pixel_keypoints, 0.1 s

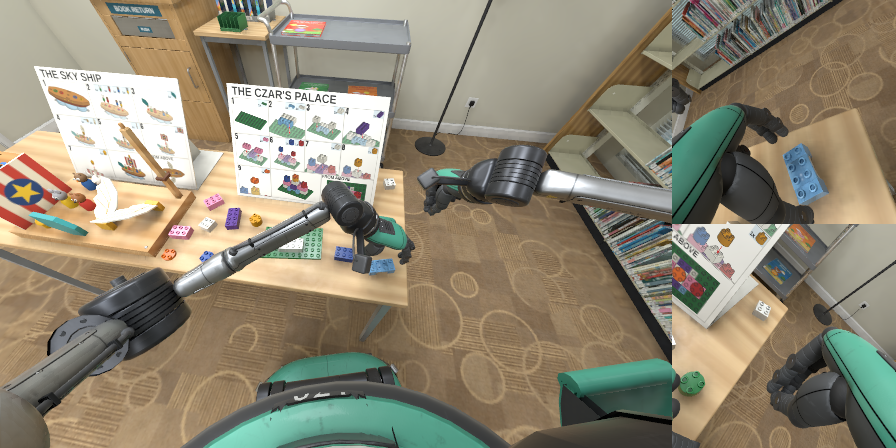R 220 -35 515, -1 58 82, 3 -82 58, 0, tips 15 41 124, 24 50 125, 6 50 125, -10 41 60, -21 40 55. L 110 84 528, -2 59 81, -99 8 -9, 79, tips 15 -1 124, 23 -94 125, 6 -95 125, -10 -41 66, -21 -39 60. Base. Camera 529, 2 -58 -81

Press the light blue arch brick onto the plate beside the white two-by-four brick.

R617415500t500503499i499499499m501498499r499501500l500500500 L554517541526559535561554532t500493500i500505500m500505500r500500500l500500500 B500500500
